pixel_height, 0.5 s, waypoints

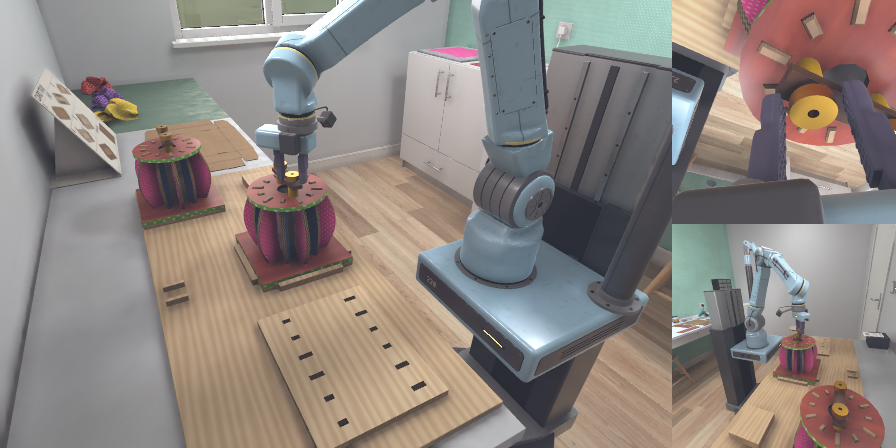R -67 326 695, 0 100 0, -93 0 36, 35. Base. Camera 540, 0 53 85, 100 0 0

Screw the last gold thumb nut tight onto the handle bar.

R299172214500396500497 B500500500
